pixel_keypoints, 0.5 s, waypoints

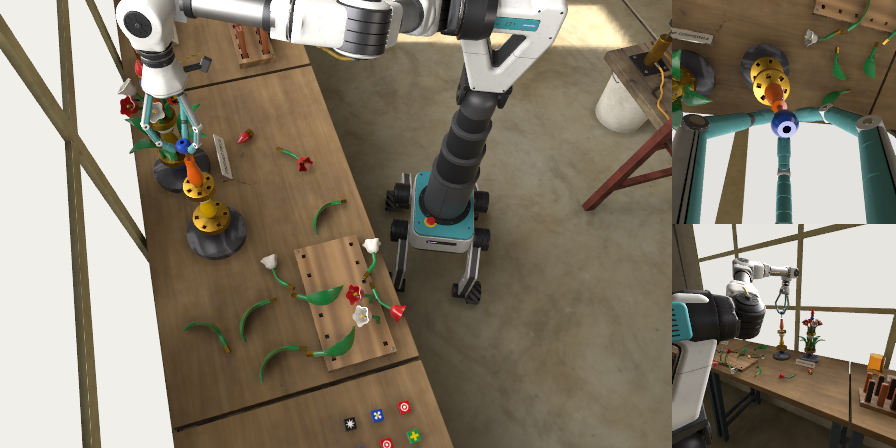R -320 -166 1121, 0 64 77, -7 77 -64, 26, tips 0 -18 199, 18 10 199, -17 10 199. Base. Camera 1289, 1 -49 -87

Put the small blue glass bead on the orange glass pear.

R336317512351379507348394515t500510497i488492496m513492495 B500500500
